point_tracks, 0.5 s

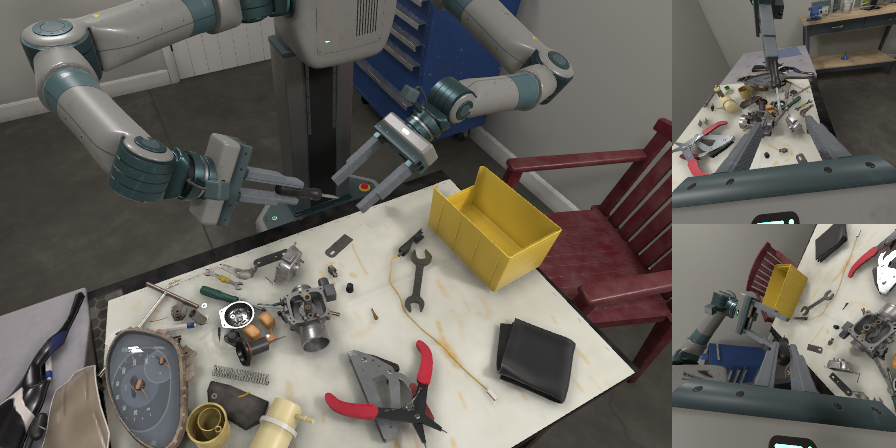R -76 -57 784, 69 6 72, -35 90 26, 19. L 29 -64 888, -74 67 6, -52 -63 57, 80. Camera 815, 1 -68 -74
0: (231.3, 181.3, 0.697)
1: (294.6, 179.4, 0.779)
2: (287.3, 200.2, 0.789)
10: (396.2, 148.6, 0.880)
11: (336.7, 175.7, 0.916)
12: (364.4, 206.0, 0.859)

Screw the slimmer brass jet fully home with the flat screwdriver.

0: (241.0, 180.1, 0.677)
1: (294.0, 194.2, 0.774)
2: (293.3, 205.5, 0.769)
10: (397.4, 165.3, 0.887)
11: (338.5, 192.5, 0.921)
12: (367.3, 223.2, 0.865)
